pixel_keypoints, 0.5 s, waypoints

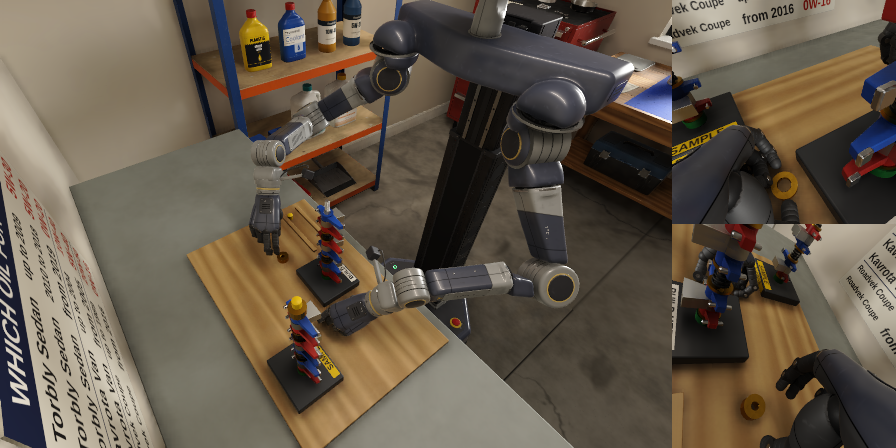R -163 49 973, -1 70 71, -5 71 -70, 49, tips 15 13 125, 24 77 126, 6 76 125, -10 40 66, -21 39 59. L 1 221 900, -23 31 92, 89 -32 33, 22, tips 17 -21 106, 17 -73 107, 6 -43 74, -10 -41 66, -22 -39 59. Base. Camera 808, 1 -70 -72

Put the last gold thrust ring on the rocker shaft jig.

R434477500441514497437538503t500504500i500499500m500502500r500500500l500500500 L512623501506626500494634503t501495500i500508500m500500500r500500500l500500500 B500500500
